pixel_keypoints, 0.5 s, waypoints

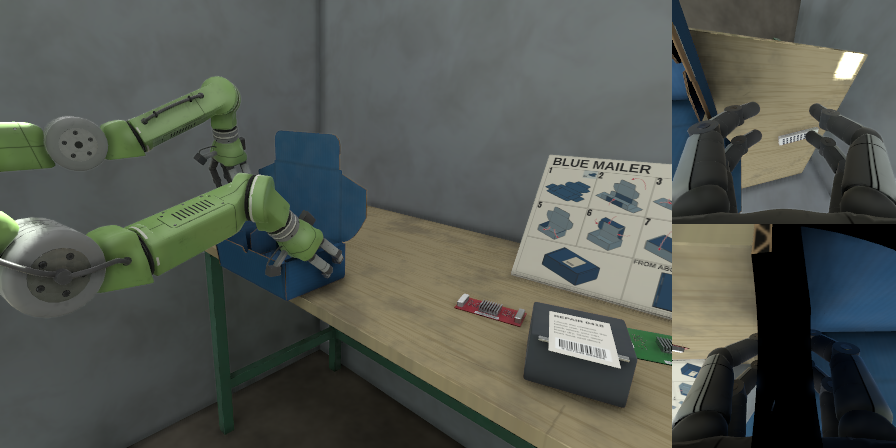R -20 88 848, 48 53 70, -73 -20 65, 3, tips 18 -11 143, 18 9 140, -18 8 144, -18 -11 144. L -274 -93 1056, -5 78 63, -73 -46 50, 55, tips 18 36 146, 18 -35 147, -18 -35 147, -18 35 147. Base. Camera 1165, 1 -96 -28

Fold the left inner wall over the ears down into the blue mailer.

R459519500493562503487559498t500516492i500476484m500464474r500530483 L405382454399435460419455455t500500500i500499499m500500500r500500500 B500500500
